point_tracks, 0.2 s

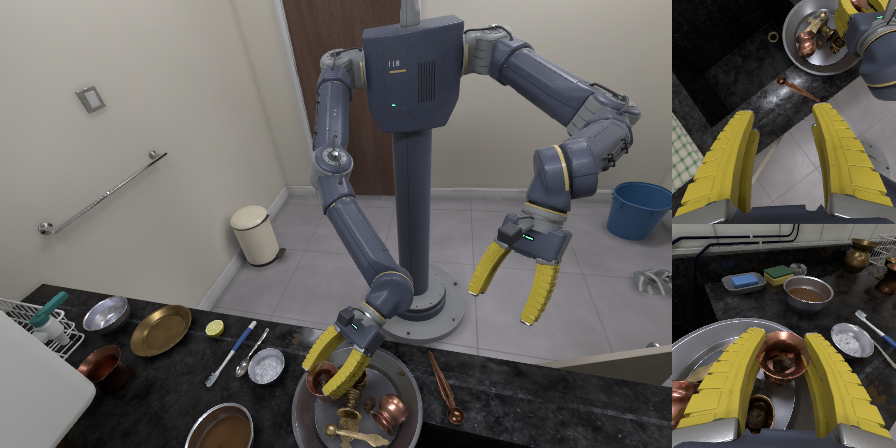R -33 317 654, -64 75 -16, -62 -40 67, 47. L 290 140 565, -26 93 27, -65 -37 66, 71. Camera 717, -16 -78 -61
0: (356.5, 332.4, 0.673)
1: (329.0, 392.3, 0.631)
2: (309.4, 368.3, 0.676)
10: (530.0, 240.2, 0.533)
11: (476.5, 289.6, 0.595)
12: (528.2, 317.6, 0.535)

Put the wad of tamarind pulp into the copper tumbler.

0: (359.6, 336.9, 0.679)
1: (331.2, 395.1, 0.641)
2: (313.4, 372.7, 0.683)
10: (530.0, 240.2, 0.533)
11: (476.7, 289.7, 0.595)
12: (527.9, 317.4, 0.536)
